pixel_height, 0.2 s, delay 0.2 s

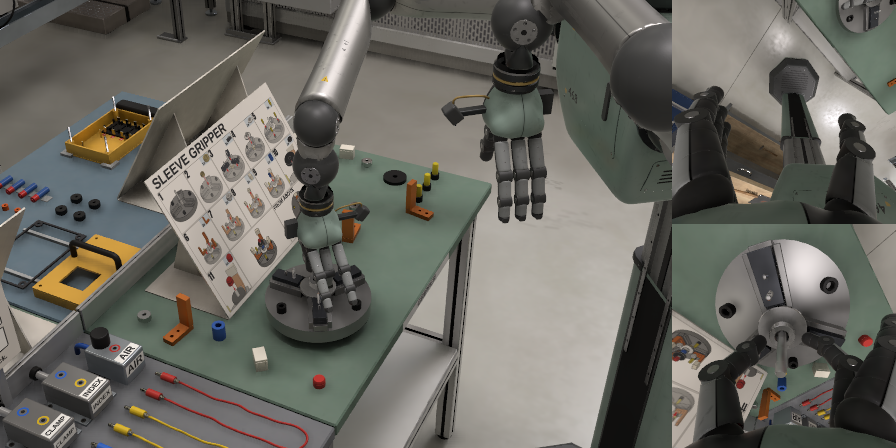R -41 1020 1255, -1 100 0, 41 1 -91, 41, tips 0 -30 145, 23 102 130, 0 29 146, -23 102 130. L 227 679 1042, 0 100 0, -17 0 99, 126, tips 0 76 145, 23 -74 147, 0 -74 147, -23 -74 147. Base. Camera 1119, 0 59 81, 100 1 0

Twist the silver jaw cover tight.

R316272100501405500501t500500500i500501499m500500500r500500500 L502178439500500500500 B500500500
